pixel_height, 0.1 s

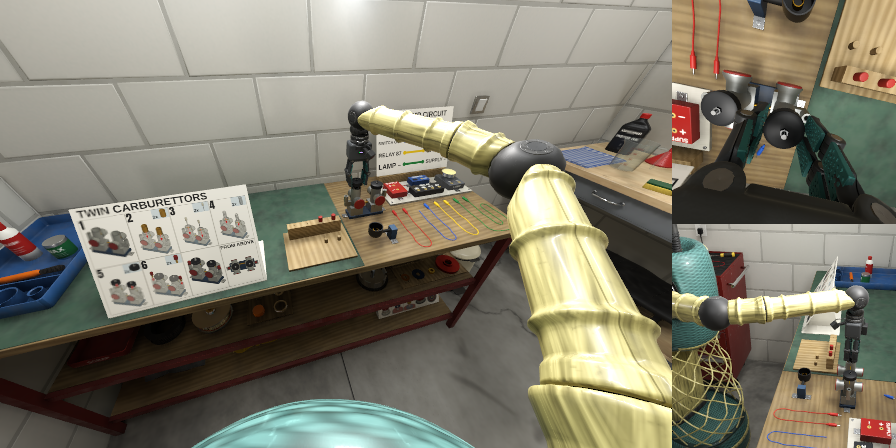R 81 422 796, 0 100 0, -98 0 -20, 48. Camera 591, 0 63 78, 100 0 0

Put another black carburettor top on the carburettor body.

R356178168500500500497
